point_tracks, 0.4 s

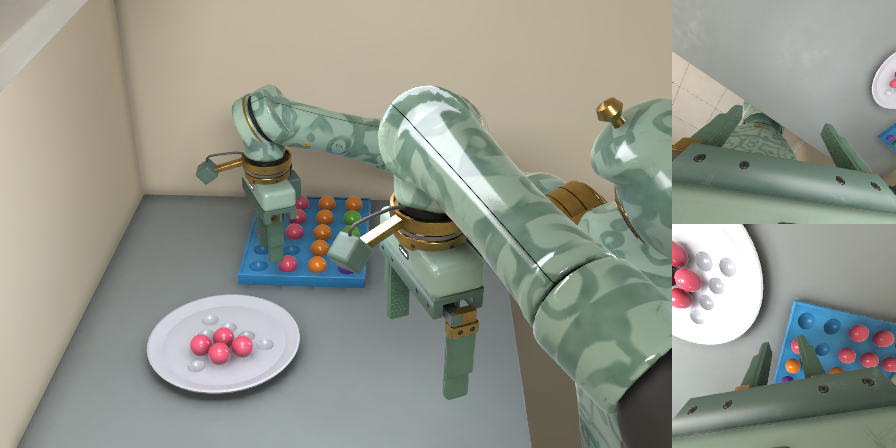R -96 32 1331, 1 85 53, -37 -49 79, 36. L 82 108 821, 2 84 53, -36 -49 79, 110. Base. Camera 813, -1 -85 -53
0: (266.4, 173.8, 1.268)
1: (276.0, 254.6, 1.309)
2: (264.3, 235.3, 1.353)
10: (429.4, 231.3, 0.757)
11: (394.9, 301.3, 0.873)
12: (457.2, 386.7, 0.770)
base: (0.000, 0.000, 0.000)

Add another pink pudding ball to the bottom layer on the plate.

0: (284.6, 148.2, 1.355)
1: (297.8, 223.0, 1.401)
2: (278.4, 207.8, 1.440)
10: (429.7, 231.0, 0.757)
11: (395.1, 301.1, 0.873)
12: (457.5, 386.4, 0.770)
